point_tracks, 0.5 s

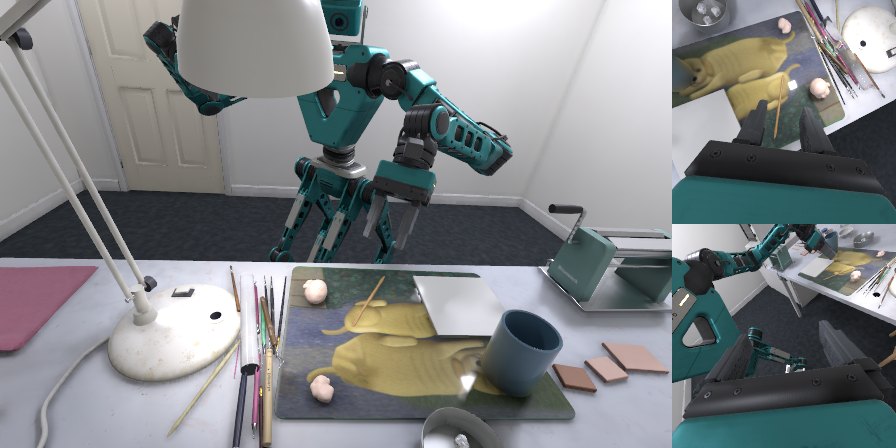R -269 -348 755, 83 56 -1, -44 62 -65, 94. L 83 22 517, -35 94 -2, -87 -31 39, 46. Camera 394, 8 -87 -49
0: (188.9, 57.7, 0.757)
1: (242.5, 77.3, 0.792)
2: (212.0, 92.1, 0.719)
10: (407.6, 170.2, 0.519)
11: (366.2, 229.4, 0.530)
12: (402.0, 242.1, 0.504)

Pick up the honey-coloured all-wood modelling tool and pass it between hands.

0: (188.9, 57.8, 0.757)
1: (242.5, 77.3, 0.792)
2: (212.1, 92.2, 0.719)
10: (403.5, 189.0, 0.532)
11: (365.2, 247.3, 0.548)
12: (399.9, 259.8, 0.523)
